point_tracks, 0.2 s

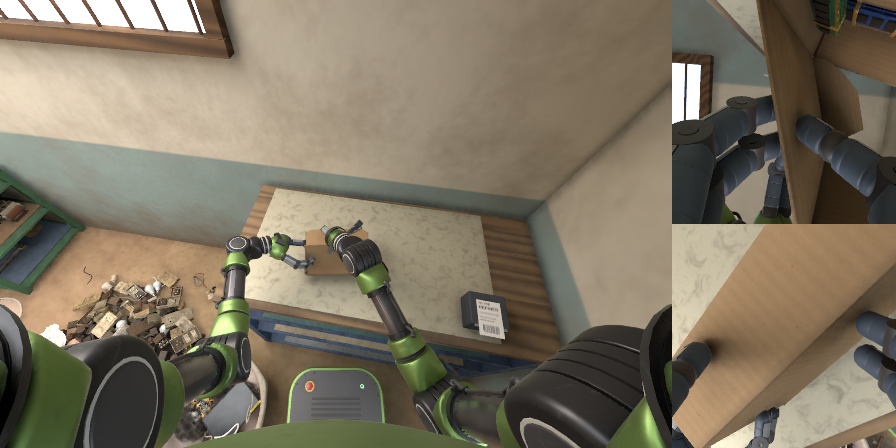R 8 66 852, -1 15 99, 72 68 -10, 92, tips 0 -56 145, 12 53 147, -12 53 147. L -86 123 888, 90 42 14, 29 -80 53, 1, tips 0 15 143, 12 -7 146, -12 1 143. Base. Head 0 56. Camera 1820, 0 -56 -83
0: (338.3, 240.0, 0.733)
1: (325.3, 231.4, 0.857)
2: (349.8, 254.9, 0.847)
3: (0.000, -0.056, 0.145)
4: (0.012, 0.053, 0.147)
5: (-0.012, 0.053, 0.147)
10: (277.3, 244.7, 0.872)
11: (310.8, 256.2, 0.894)
12: (308.7, 261.6, 0.883)
13: (0.000, 0.015, 0.143)
14: (0.012, -0.007, 0.146)
15: (-0.012, 0.001, 0.143)
base: (0.000, 0.000, 0.000)
head: (0.000, 0.979)

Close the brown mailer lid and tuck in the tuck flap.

0: (338.6, 247.1, 0.741)
1: (327.2, 236.1, 0.863)
2: (348.6, 256.1, 0.859)
3: (0.000, -0.051, 0.146)
5: (-0.012, 0.052, 0.146)
10: (277.6, 244.8, 0.874)
11: (311.0, 256.4, 0.895)
12: (309.0, 261.5, 0.885)
13: (0.000, -0.005, 0.133)
14: (0.012, 0.015, 0.134)
15: (-0.012, 0.011, 0.137)
head: (0.002, 0.978)
